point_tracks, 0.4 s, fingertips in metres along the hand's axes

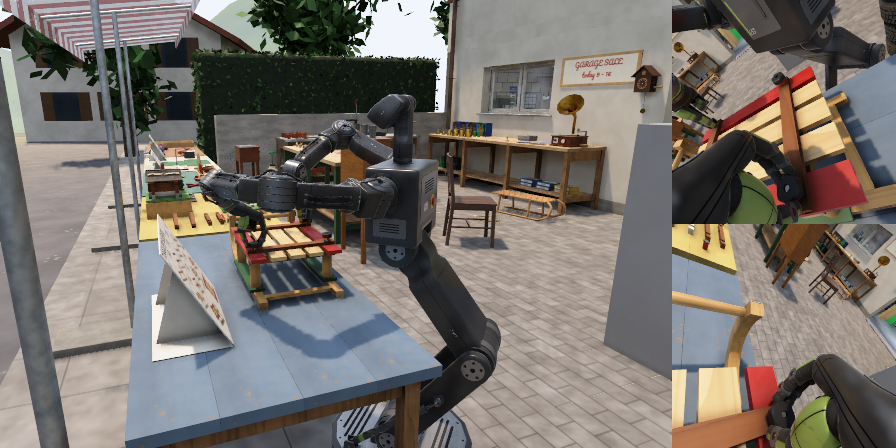R -123 -22 1732, 0 97 26, 33 -25 91, 23, tips 14 27 124, 23 63 126, 7 67 125, -10 43 56, -22 42 51. L -255 58 1423, 1 96 26, -80 17 -57, 23, tips 14 -27 124, 24 -66 125, 6 -65 125, -10 -43 56, -22 -41 51. Base. Camera 592, 0 -97 -25
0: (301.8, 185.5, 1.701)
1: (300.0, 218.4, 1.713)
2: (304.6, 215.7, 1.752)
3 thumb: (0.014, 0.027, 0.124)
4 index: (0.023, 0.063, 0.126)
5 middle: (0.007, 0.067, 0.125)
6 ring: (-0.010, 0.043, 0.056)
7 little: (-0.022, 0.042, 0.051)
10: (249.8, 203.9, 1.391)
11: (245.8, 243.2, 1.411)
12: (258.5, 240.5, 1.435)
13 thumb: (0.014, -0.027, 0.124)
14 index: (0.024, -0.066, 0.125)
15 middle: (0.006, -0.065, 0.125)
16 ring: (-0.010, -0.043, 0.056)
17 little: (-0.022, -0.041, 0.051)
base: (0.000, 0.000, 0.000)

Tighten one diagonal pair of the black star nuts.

0: (302.3, 185.8, 1.701)
1: (300.8, 218.5, 1.714)
2: (305.0, 216.2, 1.749)
3 thumb: (0.014, 0.026, 0.124)
4 index: (0.024, 0.064, 0.126)
5 middle: (0.007, 0.068, 0.125)
6 ring: (-0.010, 0.044, 0.056)
10: (250.0, 203.6, 1.392)
11: (246.5, 242.8, 1.412)
12: (258.1, 240.4, 1.434)
13 thumb: (0.015, -0.026, 0.124)
14 index: (0.024, -0.067, 0.125)
15 middle: (0.006, -0.066, 0.125)
17 little: (-0.021, -0.041, 0.051)
